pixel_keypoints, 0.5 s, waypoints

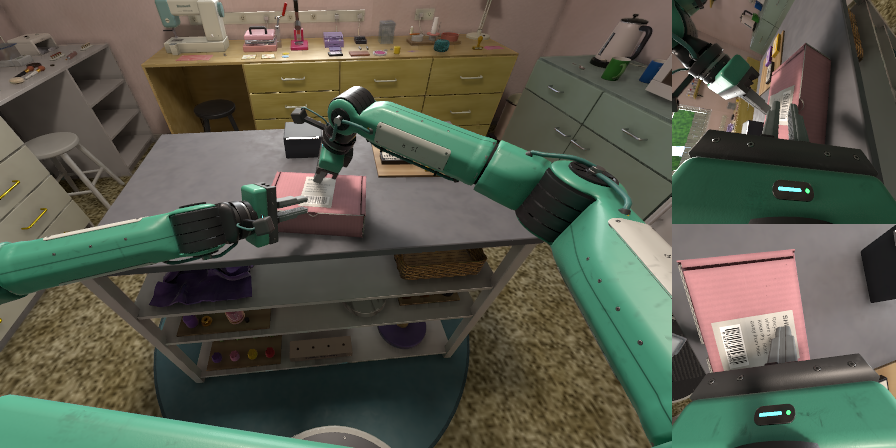R -43 -115 697, -35 46 82, 10 -85 52, 0. L -75 -40 597, 71 -24 67, -3 93 37, 13. Base. Head 7 46. Camera 1301, 0 -71 -71

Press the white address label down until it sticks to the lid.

R498379449479438453480425459 L347483380414485407412440386 B500500500
